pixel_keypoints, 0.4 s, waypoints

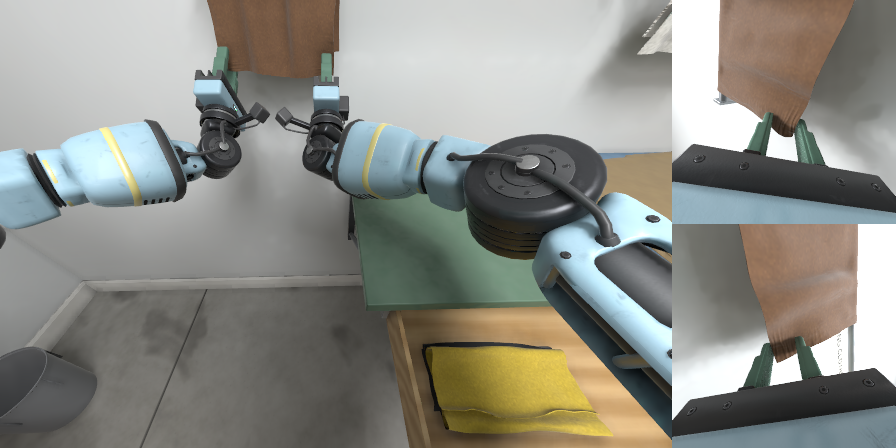R -20 -329 476, -1 -98 21, 3 -21 -98, 31. L -222 -330 460, -1 -98 21, 1 21 98, 31. Base. Head 0 45. Camera 1156, 0 -71 -71

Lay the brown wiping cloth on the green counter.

R490342498490280489490255509 L386336500396274491388246512 B500500500 E500499
